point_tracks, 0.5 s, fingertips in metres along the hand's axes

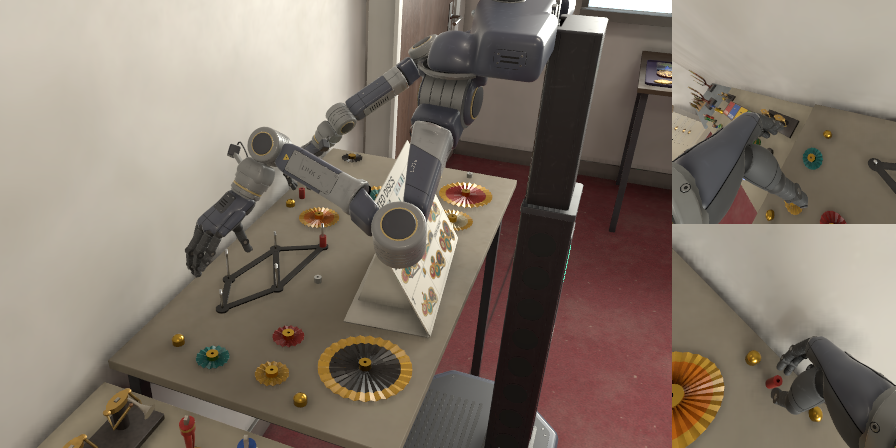R -100 -114 1966, 0 86 51, -98 -9 16, 27, tips 15 26 124, 23 68 125, 7 68 125, -10 40 66, -21 39 60. L -224 62 1311, 0 86 50, 83 -28 49, 96, tips 15 12 123, 21 -106 124, 4 -106 125, -13 -107 122, -28 -104 102. Base. Camera 1735, 0 -86 -50
0: (299.5, 146.0, 1.905)
1: (308.7, 184.6, 1.962)
2: (292.8, 183.3, 1.970)
3 thumb: (0.015, 0.026, 0.124)
4 index: (0.023, 0.068, 0.125)
5 middle: (0.007, 0.068, 0.125)
6 ring: (-0.010, 0.040, 0.066)
7 little: (-0.021, 0.039, 0.060)
10: (214.1, 200.6, 1.250)
11: (246.3, 246.1, 1.339)
12: (191.9, 264.4, 1.283)
13 thumb: (0.015, 0.012, 0.123)
14 index: (0.021, -0.106, 0.124)
15 middle: (0.004, -0.106, 0.125)
16 ring: (-0.013, -0.107, 0.122)
17 little: (-0.028, -0.104, 0.102)
base: (0.000, 0.000, 0.000)

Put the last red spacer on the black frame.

0: (299.7, 150.9, 1.913)
1: (308.7, 189.2, 1.970)
2: (292.9, 187.9, 1.977)
10: (214.1, 200.5, 1.250)
11: (246.3, 246.0, 1.339)
12: (191.9, 264.4, 1.283)
